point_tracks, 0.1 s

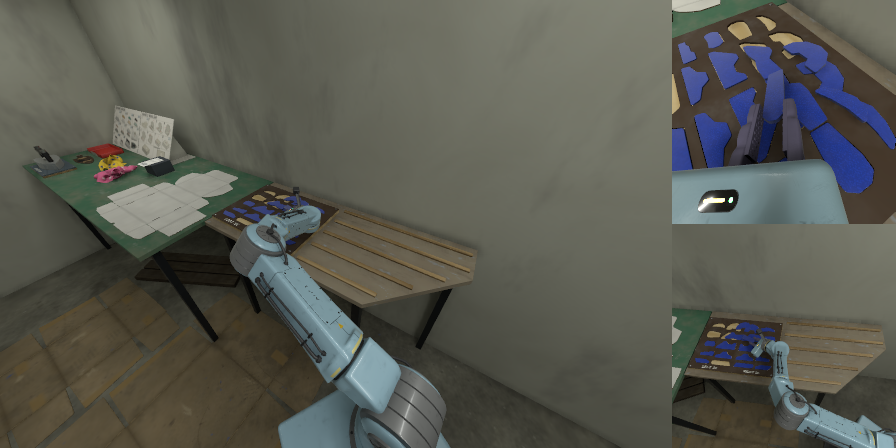R -184 -67 979, -44 -26 86, 85 -43 31, 23. Head -26 38. Camera 620, 0 -79 -62
0: (301.5, 213.8, 0.876)
1: (288.4, 209.7, 0.972)
2: (297.4, 205.7, 0.985)
head: (-0.455, 0.663)

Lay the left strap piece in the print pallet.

0: (301.3, 214.4, 0.877)
1: (288.9, 210.0, 0.975)
2: (296.6, 206.5, 0.986)
